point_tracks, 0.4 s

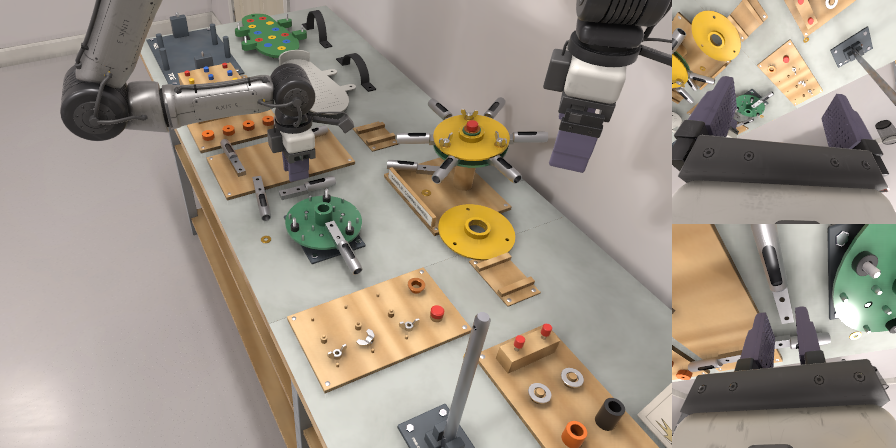R -79 -109 1132, -1 74 67, 35 63 -69, 26. L 280 -106 675, -1 73 68, -37 63 -68, 94. Base. Camera 756, 0 -73 -68
0: (292.3, 115.0, 1.052)
1: (291.4, 161.4, 1.148)
2: (298.5, 174.3, 1.116)
10: (605.7, 36.1, 0.593)
11: (568.0, 160.2, 0.636)
12: (576.5, 109.5, 0.714)
base: (0.000, 0.000, 0.000)

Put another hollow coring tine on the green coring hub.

0: (292.4, 116.9, 1.055)
1: (291.3, 162.8, 1.151)
2: (298.5, 175.8, 1.120)
10: (605.7, 36.0, 0.593)
11: (568.0, 160.1, 0.636)
12: (576.4, 109.5, 0.714)
